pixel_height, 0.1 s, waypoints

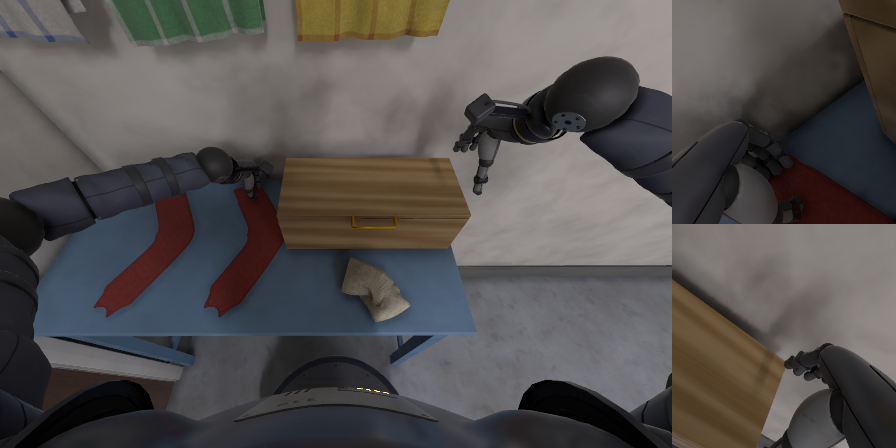R 260 343 377, 0 100 0, 0 0 100, 96, tips 15 -12 123, 21 106 124, 4 106 125, -13 107 122, -28 104 102. L -239 559 509, 0 100 0, 0 0 -100, 32, tips 15 -24 124, 21 -70 125, 4 -71 125, -12 -71 121, -28 -72 109. Base. Head 0 55. Camera 576, 0 82 57, 100 0 0

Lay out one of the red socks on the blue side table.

R468165233 L254191013500500500501t500500500i500501500m500500500r500500500l500501500 B500500500 E505498
